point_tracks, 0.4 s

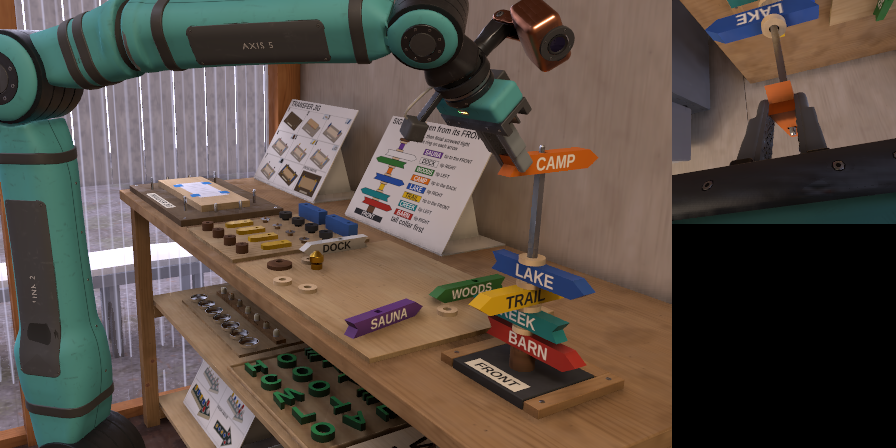R 229 -84 900, 56 64 53, -51 -24 83, 21. Camera 1288, 1 -97 -26
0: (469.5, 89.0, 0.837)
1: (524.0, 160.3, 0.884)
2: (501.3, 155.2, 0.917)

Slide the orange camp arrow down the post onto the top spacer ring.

0: (465.6, 146.7, 0.855)
1: (513.3, 211.9, 0.910)
2: (502.5, 208.5, 0.927)
